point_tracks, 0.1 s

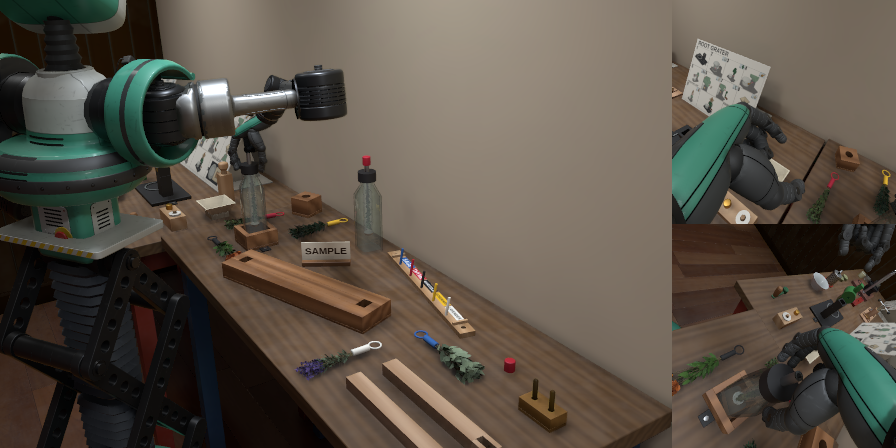R -217 -146 1744, 5 93 37, -86 -15 49, 57, tips 15 11 124, 24 83 126, 6 83 125, -10 40 66, -21 39 59. L -420 -277 1837, 74 64 22, -16 48 -86, 32, tips 15 -14 124, 15 -79 126, 7 -43 74, -10 -40 66, -21 -39 59. Base. Camera 724, -4 -92 -38
0: (244.0, 117.8, 1.700)
1: (261.0, 166.5, 1.725)
2: (236.3, 163.2, 1.763)
3: (0.015, 0.011, 0.124)
4: (0.024, 0.083, 0.126)
5: (0.006, 0.083, 0.125)
6: (-0.010, 0.040, 0.066)
7: (-0.021, 0.039, 0.059)
10: (139.7, 87.6, 1.811)
11: (172.5, 121.8, 1.815)
12: (179.5, 115.0, 1.859)
13: (0.015, -0.014, 0.124)
14: (0.015, -0.079, 0.126)
15: (0.007, -0.043, 0.074)
16: (-0.010, -0.040, 0.066)
17: (-0.021, -0.039, 0.059)
base: (0.000, 0.000, 0.000)

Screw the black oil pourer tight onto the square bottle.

0: (243.7, 118.0, 1.699)
1: (263.3, 164.7, 1.740)
2: (232.8, 165.4, 1.746)
5: (0.006, 0.084, 0.125)
10: (139.5, 87.8, 1.812)
11: (172.4, 122.0, 1.815)
12: (179.4, 115.2, 1.860)
14: (0.015, -0.080, 0.125)
15: (0.007, -0.043, 0.075)
